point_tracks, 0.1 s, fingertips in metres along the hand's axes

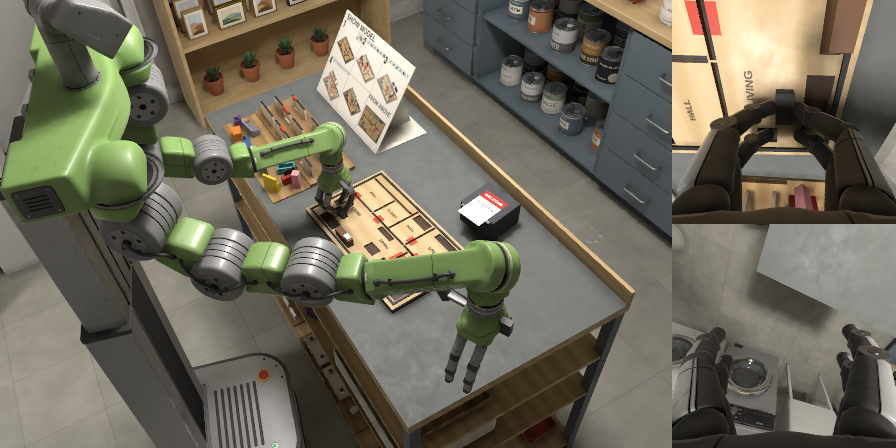R 264 236 1192, 10 67 73, 60 -62 50, 126, tips 18 -74 147, 18 74 147, -18 74 147, -18 -74 147. L 5 -51 1851, 9 67 73, -85 44 -30, 15, tips 18 16 147, 18 -15 147, -18 -20 146, -18 20 146. Base. Camera 1353, -10 -68 -73
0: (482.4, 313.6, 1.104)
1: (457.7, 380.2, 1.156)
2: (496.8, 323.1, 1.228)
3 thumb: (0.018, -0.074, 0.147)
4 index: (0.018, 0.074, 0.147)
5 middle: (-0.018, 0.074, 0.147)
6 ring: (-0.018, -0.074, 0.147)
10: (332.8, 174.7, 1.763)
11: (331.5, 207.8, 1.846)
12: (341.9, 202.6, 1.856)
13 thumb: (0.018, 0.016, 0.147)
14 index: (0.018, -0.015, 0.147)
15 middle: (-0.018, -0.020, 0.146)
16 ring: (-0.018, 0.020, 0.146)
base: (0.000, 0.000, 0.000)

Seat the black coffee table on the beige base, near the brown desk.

0: (482.6, 313.6, 1.104)
1: (457.8, 380.2, 1.156)
2: (497.0, 323.1, 1.228)
10: (332.8, 175.0, 1.763)
11: (331.4, 208.1, 1.846)
12: (341.9, 202.8, 1.857)
13 thumb: (0.018, 0.017, 0.147)
14 index: (0.018, -0.016, 0.147)
